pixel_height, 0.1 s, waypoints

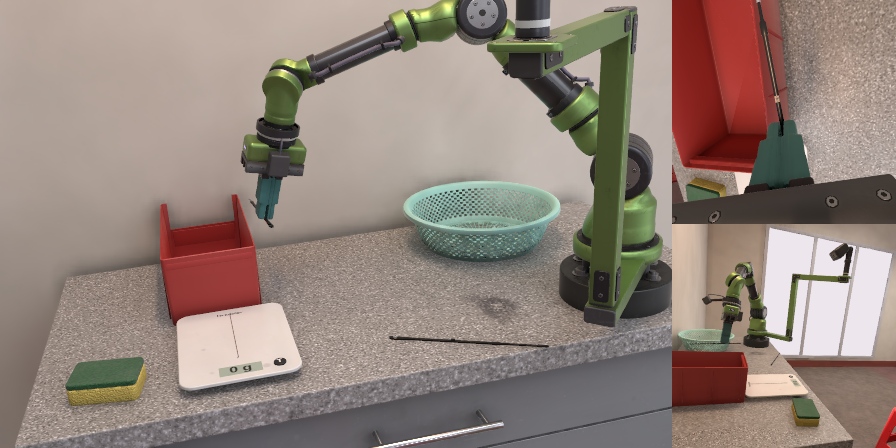R -147 383 1154, -25 96 8, 93 22 30, 3. Camera 540, -2 34 94, 100 7 0

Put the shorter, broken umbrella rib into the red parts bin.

R219203169495507511502
